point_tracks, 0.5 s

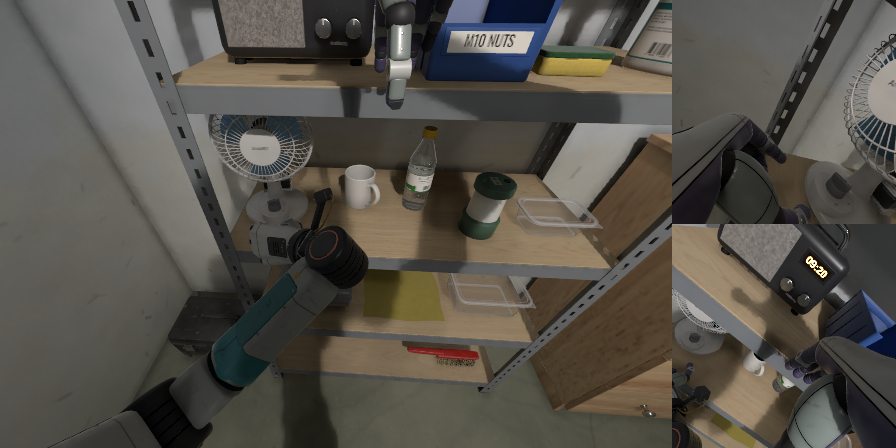R 54 -151 269, 0 75 66, 7 -66 75, 93, tips 15 -10 122, 21 103 119, 4 105 123, -13 105 119, -28 101 98. L -127 1 554, -12 -22 97, 99 -10 10, 29, tips 15 -14 122, 15 -80 123, 6 -36 86, -9 -31 78, -18 -32 70. Camera 1248, 0 -75 -66
0: (411.2, -114.8, 0.189)
1: (394.4, 89.9, 0.226)
2: (384.5, 62.4, 0.311)
3: (0.015, -0.010, 0.122)
4: (0.021, 0.103, 0.119)
5: (0.004, 0.105, 0.123)
6: (-0.013, 0.105, 0.119)
7: (-0.028, 0.101, 0.098)
10: (267.0, 240.0, 0.438)
11: (286.0, 222.4, 0.557)
12: (262.3, 224.6, 0.552)
13: (0.015, -0.014, 0.122)
14: (0.015, -0.080, 0.123)
15: (0.006, -0.036, 0.086)
16: (-0.009, -0.031, 0.078)
17: (-0.018, -0.032, 0.070)

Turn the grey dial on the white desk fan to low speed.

0: (411.2, -114.5, 0.189)
1: (394.3, 90.0, 0.226)
2: (384.5, 62.5, 0.311)
10: (269.2, 242.1, 0.432)
11: (287.3, 223.7, 0.550)
12: (263.4, 226.2, 0.545)
16: (-0.009, -0.031, 0.077)
17: (-0.018, -0.033, 0.071)
